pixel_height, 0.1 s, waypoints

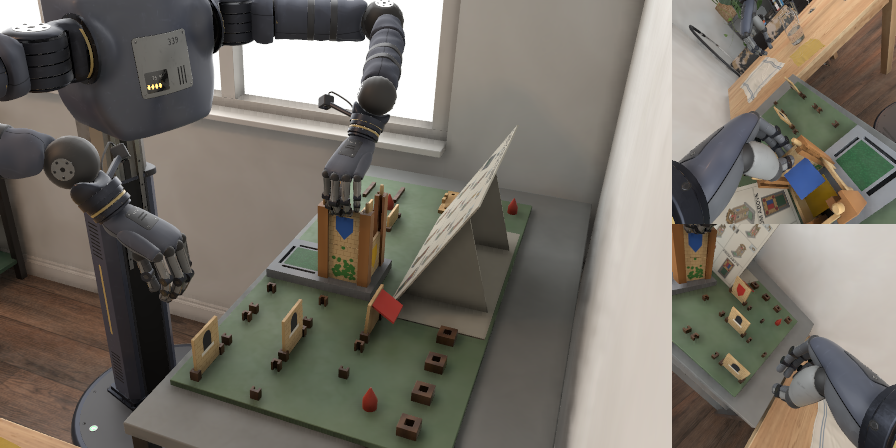R -247 570 844, 0 100 0, 98 0 -17, 17, tips 15 31 125, 21 63 125, 4 62 126, -13 63 121, -28 65 109. L 14 591 1143, -2 100 -2, 51 2 86, 2, tips 15 -38 124, 21 -56 126, 4 -53 126, -12 -51 122, -27 -51 109. Base. Camera 784, 1 48 88, 100 -2 0

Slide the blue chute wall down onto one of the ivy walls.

R163283215500500500501t500500500i500500500m500500500r500499500l500500500 L337206194499499500510t500505500i500495500m500494500r500494500l500494500
